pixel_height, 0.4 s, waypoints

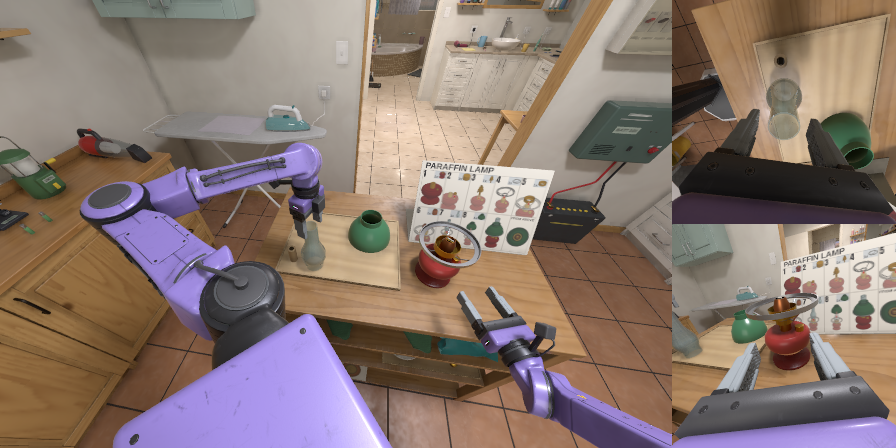R 357 549 279, -16 8 98, 99 0 17, 70. L -75 488 467, 0 100 0, 50 0 86, 66. Base. Head 57 46. Camera 690, 0 72 70, 100 0 0

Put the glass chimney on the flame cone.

R476295140 L310231174500500500500 B500500500
